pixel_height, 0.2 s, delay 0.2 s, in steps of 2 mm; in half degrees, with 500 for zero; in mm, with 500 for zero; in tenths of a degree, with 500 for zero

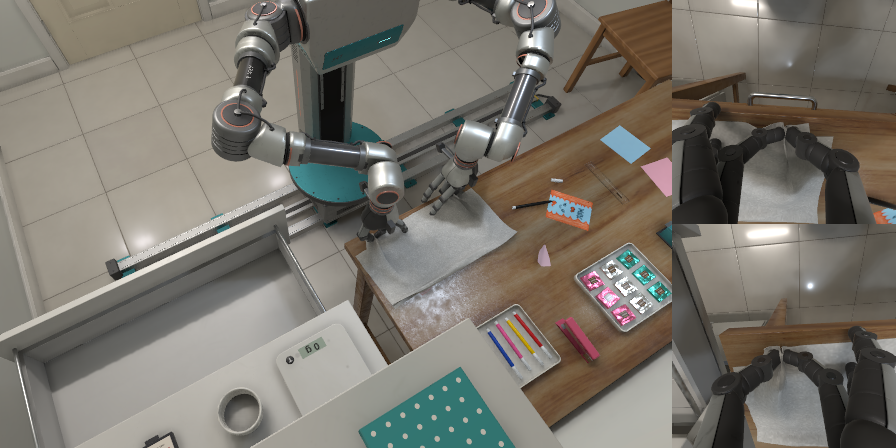R 110 1090 577, -3 100 -2, 86 3 50, 0, tips 0 -11 144, 23 78 145, 0 4 145, -23 81 144. L 333 1092 713, 2 100 0, 87 -2 50, 0, tips 0 10 141, 23 -78 145, 0 -6 141, -23 -82 143. Base. Camera 1857, 1 87 49, 100 -1 0

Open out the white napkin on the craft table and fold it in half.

R374235382501500500501t500534477i500499500m500455460r500499501 L452192383501500499500t500474484i500500500m500537472r500504502 B500500500
